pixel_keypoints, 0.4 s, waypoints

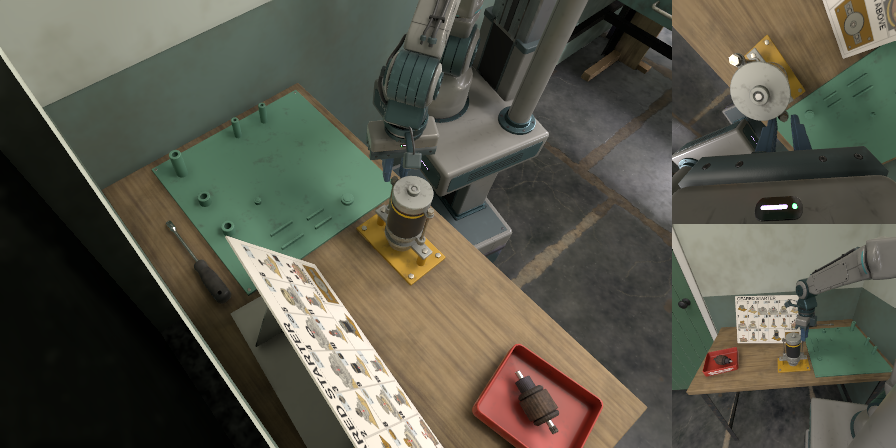R 108 -93 909, -2 52 85, -99 10 -8, 19. Camera 910, 1 -52 -86

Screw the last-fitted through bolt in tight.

R563358499561412508549437489
